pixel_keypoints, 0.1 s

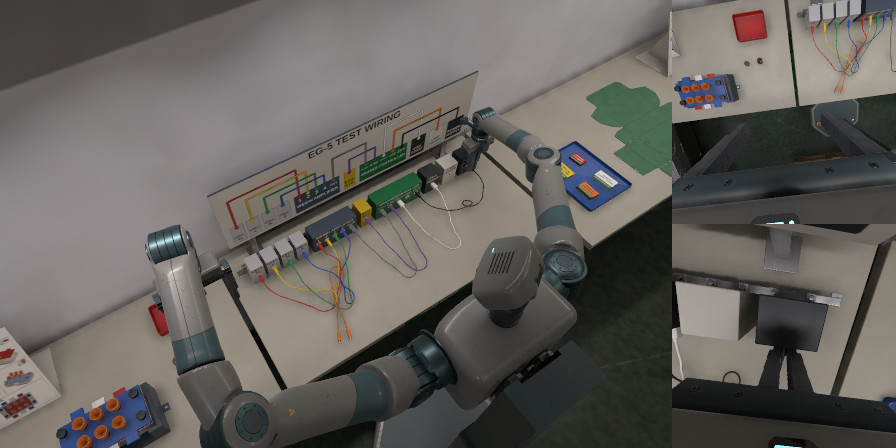R 558 -236 1919, 5 59 81, 85 -44 27, 11. L -294 191 1065, 4 57 82, 85 -45 28, 128. Base. Camera 1513, -4 -57 -82

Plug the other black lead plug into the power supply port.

R638381500630414502634411500 L357586501401599500342647501 B500500500
